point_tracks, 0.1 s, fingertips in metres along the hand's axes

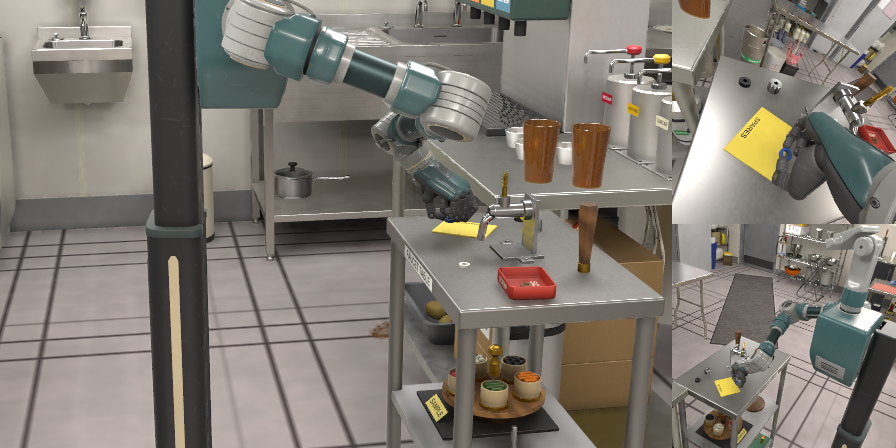R 226 -1 2140, 4 89 45, 95 10 -28, 6, tips 18 32 106, 18 61 108, 7 44 70, -10 40 62, -21 40 56. Base. Camera 652, 1 -96 -30
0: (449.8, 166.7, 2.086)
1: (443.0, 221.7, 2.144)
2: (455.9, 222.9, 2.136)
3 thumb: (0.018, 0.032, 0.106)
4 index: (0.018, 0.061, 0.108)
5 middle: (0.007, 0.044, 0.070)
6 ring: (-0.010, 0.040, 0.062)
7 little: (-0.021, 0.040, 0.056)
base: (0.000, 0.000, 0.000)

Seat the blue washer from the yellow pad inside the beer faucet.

0: (451.7, 145.7, 2.073)
1: (445.7, 201.7, 2.129)
2: (455.8, 202.5, 2.125)
3 thumb: (0.018, 0.034, 0.105)
4 index: (0.019, 0.056, 0.106)
5 middle: (0.007, 0.044, 0.067)
6 ring: (-0.010, 0.040, 0.059)
7 little: (-0.021, 0.040, 0.054)
